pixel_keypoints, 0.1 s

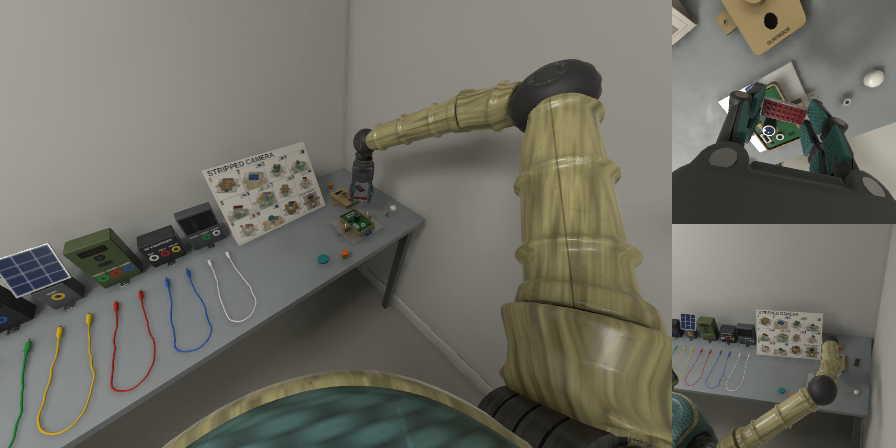R 104 -116 937, 0 74 67, 99 8 -9, 55. Base. Head -14 42. Camera 652, 0 -74 -67

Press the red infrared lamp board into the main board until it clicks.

R524420495515458491530458499 B500500500
